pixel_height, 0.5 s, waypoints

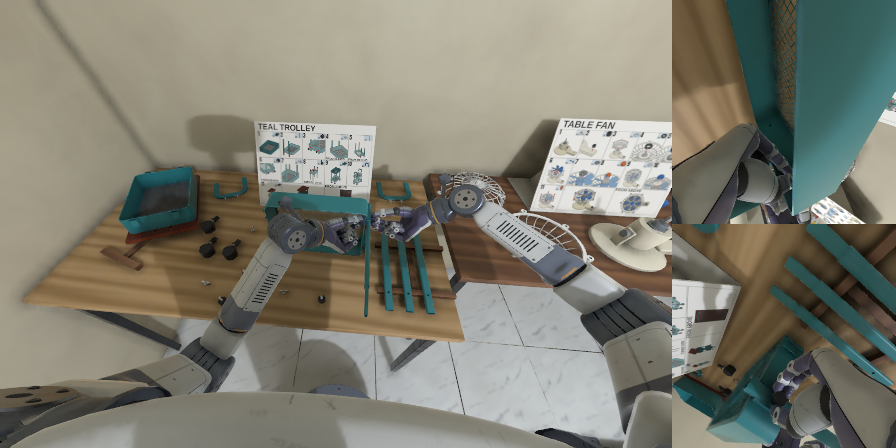R 112 462 419, -99 0 12, 0 100 4, 15, tips 14 31 124, 24 60 125, 6 61 126, -10 42 56, -22 42 51. L 66 465 409, 89 -6 45, -1 -99 -11, 0, tips 17 -40 125, 17 -52 125, 7 -46 62, -10 -43 55, -22 -42 50. Base. Head 5 49. Camera 620, 0 76 65, 100 0 0

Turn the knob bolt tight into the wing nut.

R375218158391499513485t503511497i499494498m500494497r500500500l501499500 L359221155500500500501t505465481i506530482m500501501r500500501l500500500 B500500500 E500500
